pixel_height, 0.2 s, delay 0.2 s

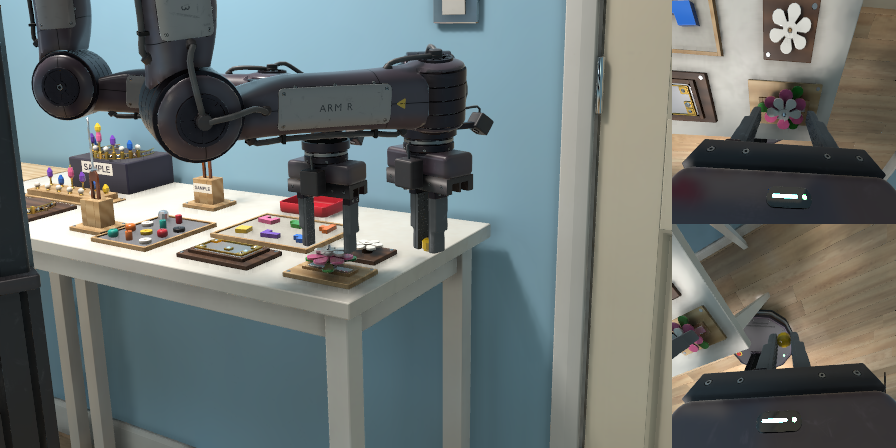R 110 315 1059, 0 100 0, 62 0 -79, 18. L -22 355 1212, 0 100 0, 82 0 -58, 64. Base. Camera 410, -1 26 96, 100 3 0

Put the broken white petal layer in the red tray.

R428240095500500500482 L328246044500500500498 B500500500
